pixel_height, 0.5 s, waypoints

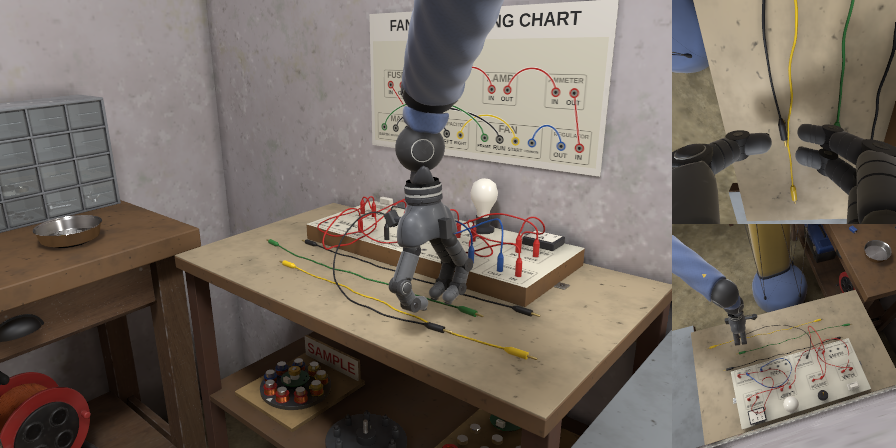R 143 449 892, 7 99 -8, 77 -1 63, 28, tips 0 -26 158, 15 25 160, -15 25 161. Base. Camera 496, -1 32 95, 100 4 0

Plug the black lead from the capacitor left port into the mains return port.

R431317022499474500485t500507500i500492499m500491499 B500500500
